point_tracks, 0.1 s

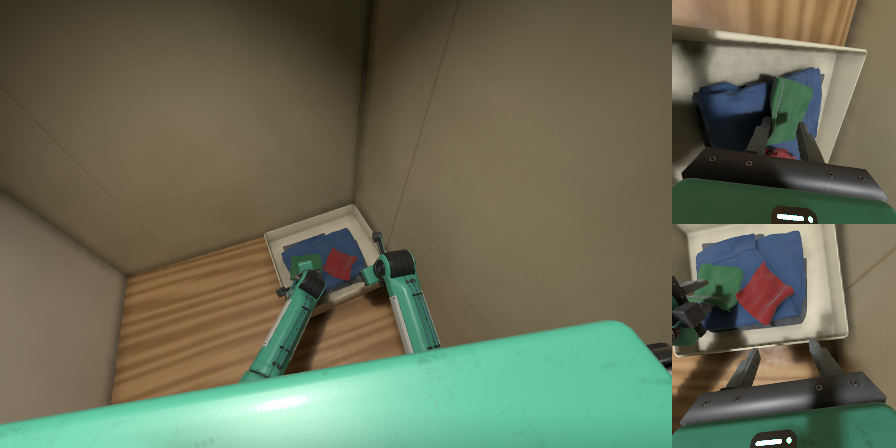R 112 162 820, -18 29 94, 89 -35 28, 72. L -109 174 935, -16 -3 99, -19 -98 -6, 38. Base. Head -9 52. Camera 922, 0 -62 -79
0: (382.6, 268.4, 0.707)
1: (357.0, 278.7, 0.807)
2: (381.4, 267.1, 0.833)
10: (307.3, 277.9, 0.816)
11: (304.0, 262.4, 0.933)
12: (307.0, 277.7, 0.936)
base: (0.000, 0.000, 0.000)
head: (-0.151, 0.902)

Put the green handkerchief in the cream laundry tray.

10: (307.6, 277.8, 0.812)
11: (304.5, 263.7, 0.931)
12: (307.5, 279.2, 0.931)
head: (-0.149, 0.905)
